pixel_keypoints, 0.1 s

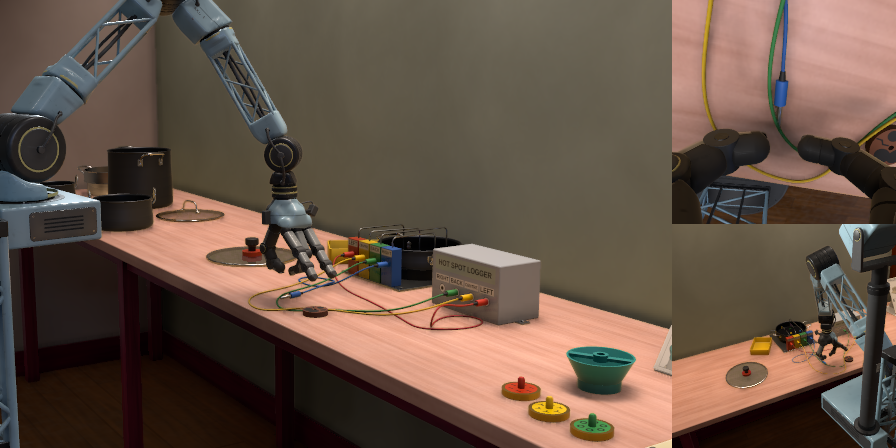R -115 113 2253, 2 99 14, 69 9 -72, 22, tips 0 -24 158, 30 122 160, 0 21 160, -30 125 157. Camera 559, 0 -99 -17

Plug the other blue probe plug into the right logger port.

R448496502444571501454573503t500500500i500503497m500501500r500500500
